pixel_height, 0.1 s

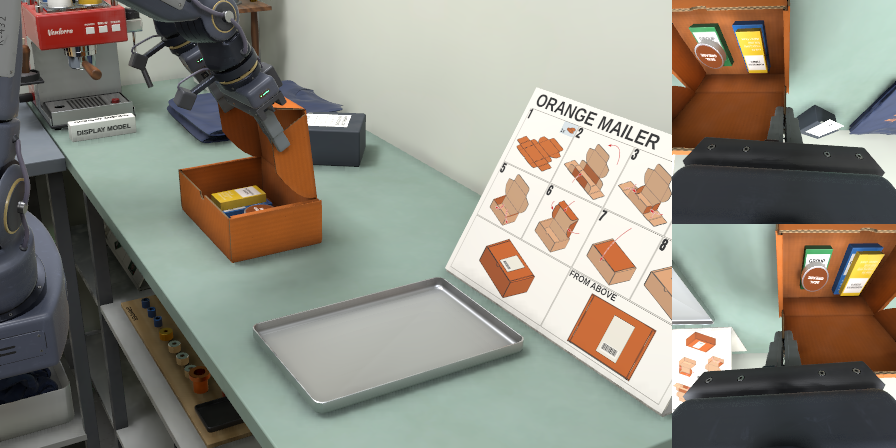R -88 442 1282, 40 88 24, -54 1 84, 2. L -191 442 1481, 42 89 18, -37 -1 93, 2. Base. Camera 625, 0 41 91, 100 0 0

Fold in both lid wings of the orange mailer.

R274138181504528500513 L227105181497472497513 B500500500
